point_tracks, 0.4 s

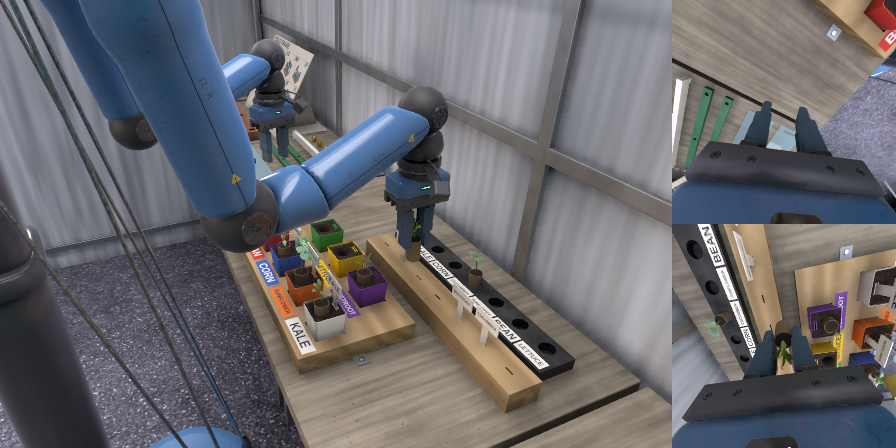R 133 25 861, 2 87 50, -92 21 -33, 24. L -145 -167 1196, 1 87 50, -73 35 -59, 35. Base. Camera 1457, -1 -86 -50
0: (417.1, 173.4, 0.801)
1: (423.7, 234.5, 0.868)
2: (401.4, 240.2, 0.853)
10: (270.5, 103.5, 1.136)
11: (264.8, 156.1, 1.180)
12: (283.4, 149.9, 1.212)
base: (0.000, 0.000, 0.000)

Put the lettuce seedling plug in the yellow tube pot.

0: (365.4, 169.0, 0.853)
1: (374.4, 227.1, 0.920)
2: (353.8, 232.0, 0.906)
10: (270.5, 103.5, 1.136)
11: (264.9, 156.1, 1.180)
12: (283.5, 149.9, 1.212)
